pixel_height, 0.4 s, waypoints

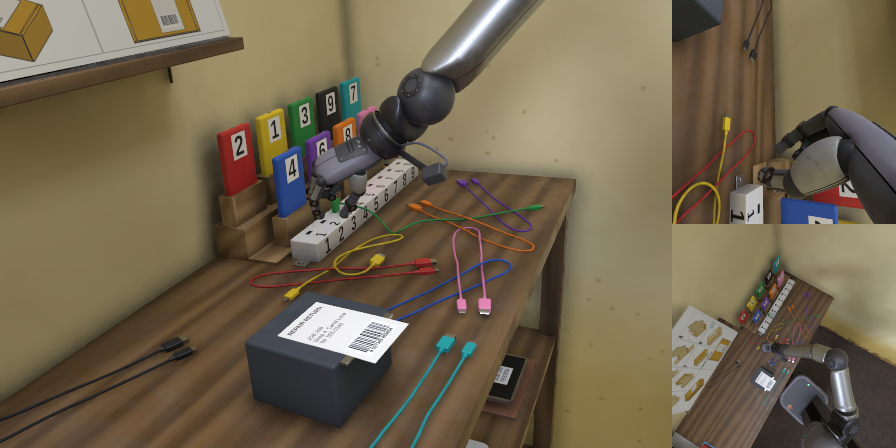R -28 302 784, -19 90 38, -97 -11 -23, 11, tips 13 23 105, 13 56 105, 5 37 62, -8 34 55. Base. Camera 419, -3 38 93, 100 8 0

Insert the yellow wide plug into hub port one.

R345217090522552503499t500500499i500500500m499500500r501500500 B500500500
